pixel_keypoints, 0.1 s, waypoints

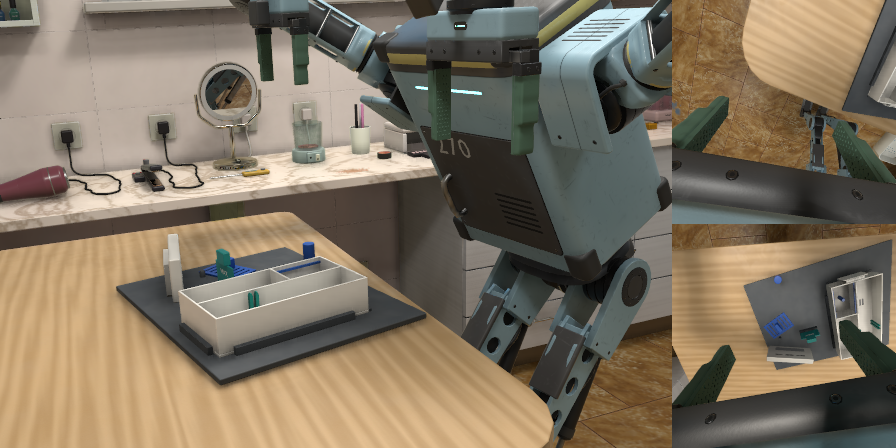R -83 -235 1144, 5 96 27, 51 21 -84, 110. L 144 -90 729, 5 96 27, -51 -21 83, 110. Base. Camera 1252, -4 -96 -27

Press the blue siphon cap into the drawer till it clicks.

R443159500 L643179500 B506527500
